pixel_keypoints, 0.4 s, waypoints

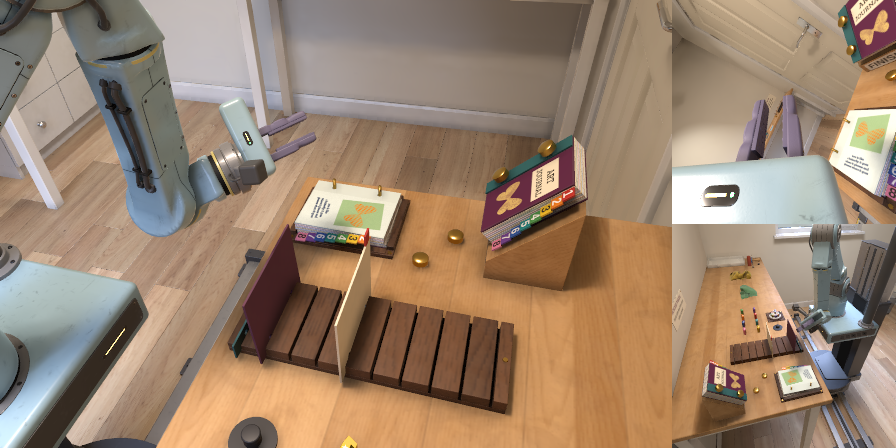R -41 -116 721, 89 -44 13, 43 90 10, 18. Base. Camera 611, -6 -75 -66

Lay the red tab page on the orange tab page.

R400520350476414386494453378 B500500500
